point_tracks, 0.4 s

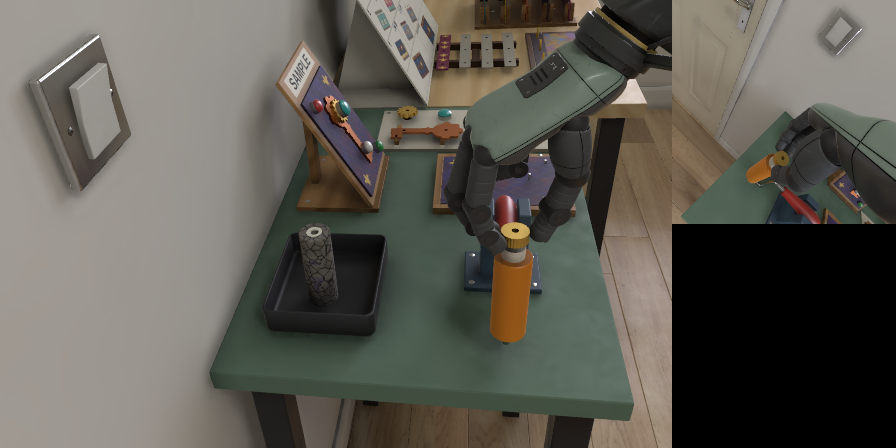R 167 4 585, 10 80 59, -99 9 4, 24, tips 19 35 148, 30 77 149, 8 78 150, -13 49 74. Base. Camera 530, -10 -81 -58
0: (526.3, 109.1, 0.514)
1: (539.9, 225.0, 0.585)
2: (492.3, 229.5, 0.586)
3: (0.019, 0.035, 0.148)
4: (0.030, 0.077, 0.149)
5: (0.008, 0.078, 0.150)
6: (-0.013, 0.049, 0.074)
base: (0.000, 0.000, 0.000)

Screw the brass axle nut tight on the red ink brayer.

0: (525.7, 108.6, 0.516)
1: (533.0, 218.5, 0.594)
2: (497.5, 236.5, 0.578)
4: (0.031, 0.078, 0.149)
6: (-0.013, 0.049, 0.079)
